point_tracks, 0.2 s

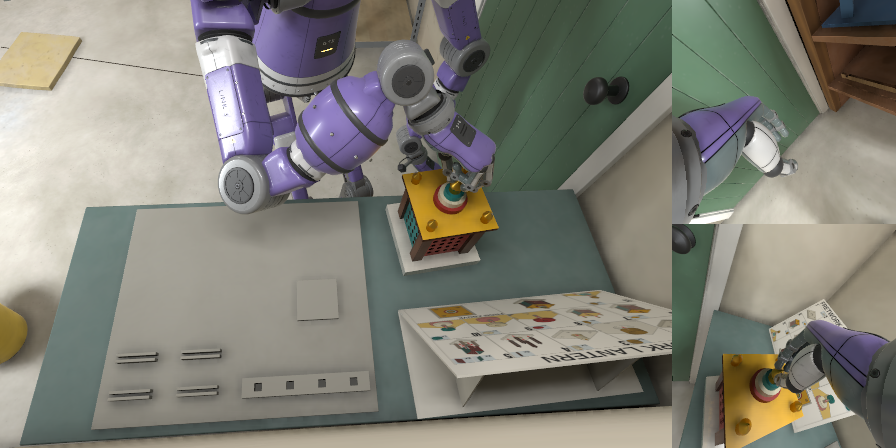R 208 -76 647, 9 51 85, 89 34 -30, 8, tips 15 35 124, 23 55 125, 6 60 126, -10 41 61. L 295 -125 1317, -10 44 89, -96 -26 2, 40, tips 15 -19 124, 21 -74 125, 4 -74 125, -12 -75 122. Base. Camera 1572, 2 -46 -89
0: (474.1, 126.0, 0.545)
1: (450.7, 175.4, 0.651)
2: (466.9, 180.4, 0.643)
3: (0.015, 0.035, 0.124)
4: (0.023, 0.055, 0.125)
5: (0.006, 0.060, 0.126)
6: (-0.010, 0.041, 0.061)
10: (432.6, 166.3, 1.210)
11: (412.6, 184.1, 1.318)
12: (429.6, 188.7, 1.317)
13: (0.015, -0.019, 0.124)
14: (0.021, -0.074, 0.125)
15: (0.004, -0.074, 0.125)
16: (-0.012, -0.075, 0.122)
base: (0.000, 0.000, 0.000)

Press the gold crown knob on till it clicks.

0: (473.7, 127.6, 0.545)
1: (451.9, 177.1, 0.651)
2: (463.6, 180.8, 0.645)
3: (0.016, 0.040, 0.123)
4: (0.023, 0.053, 0.124)
5: (0.007, 0.054, 0.124)
10: (432.8, 166.4, 1.210)
11: (412.7, 184.2, 1.318)
12: (429.7, 188.8, 1.316)
15: (0.004, -0.075, 0.125)
